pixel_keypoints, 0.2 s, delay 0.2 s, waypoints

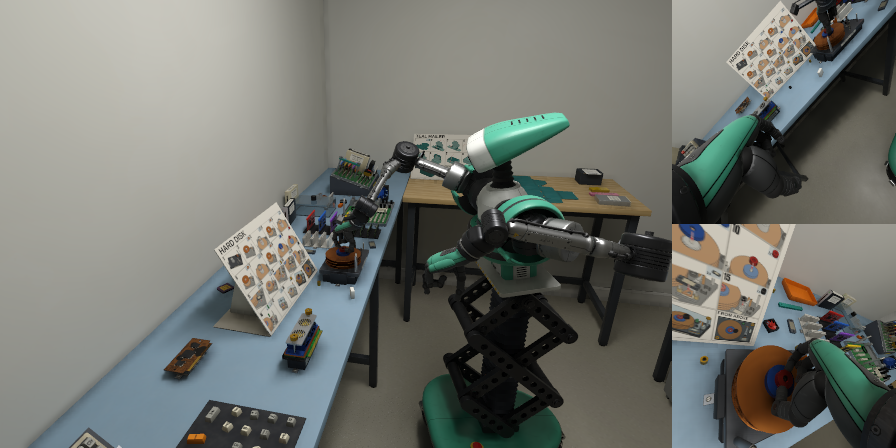R 28 100 1567, 2 93 36, -64 -26 73, 12, tips 17 28 106, 17 65 108, 7 45 63, -10 43 56, -22 42 51. L 256 166 1036, 3 93 36, 87 15 -47, 38, tips 15 -10 125, 15 -83 126, 6 -43 74, -10 -40 66, -22 -39 59. Base. Camera 762, -2 -93 -37

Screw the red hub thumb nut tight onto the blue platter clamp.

R505494498506541501506538498t501505498i501493498m500499500r500500500l501499501 L607533500618604499592595502t500500500i500500500m500500500r500500500l500500500 B500500500
